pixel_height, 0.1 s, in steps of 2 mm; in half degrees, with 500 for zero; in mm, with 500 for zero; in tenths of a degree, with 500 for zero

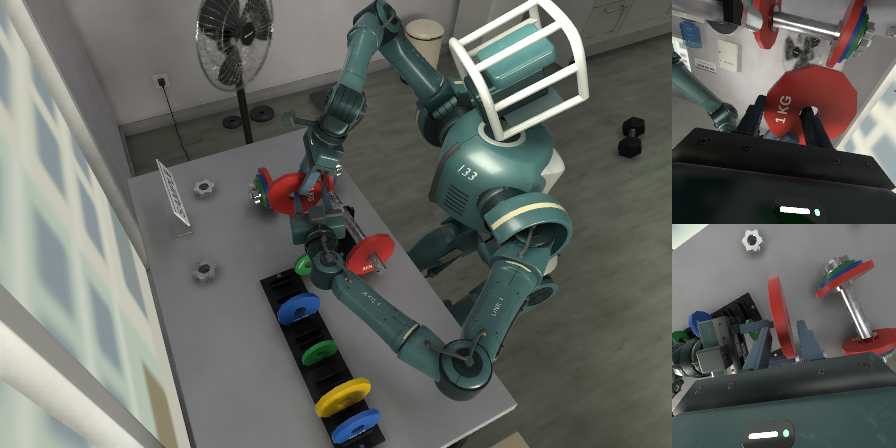R -68 679 711, -42 91 -8, -19 0 98, 36. L -53 715 708, -19 0 98, -98 0 -19, 49. Base. Camera 1732, 0 75 66, 100 -1 0

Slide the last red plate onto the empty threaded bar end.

R303181526500500500464 L310193510501500501485 B500500500
